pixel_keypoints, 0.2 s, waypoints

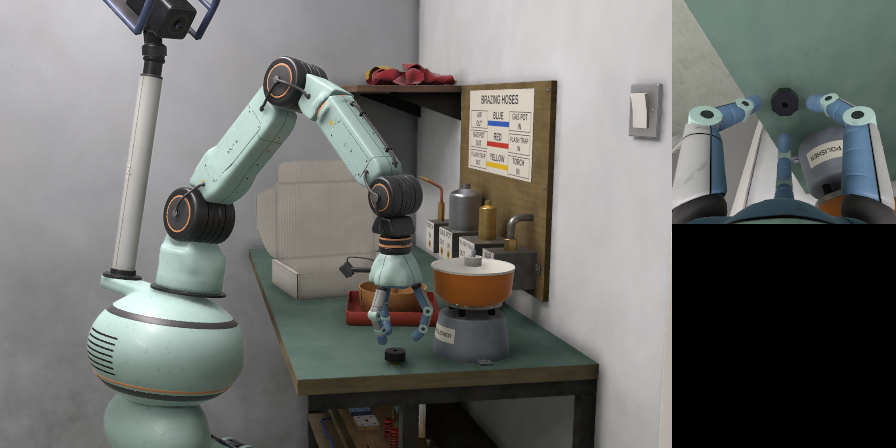R 108 198 1529, 1 99 14, 66 -12 75, 58, tips 0 -37 147, 32 19 147, -32 19 147. Base. Camera 477, 0 -99 -15

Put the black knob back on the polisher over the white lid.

R558580503544683501570667504t500500500i500500500m500500500 B500499500
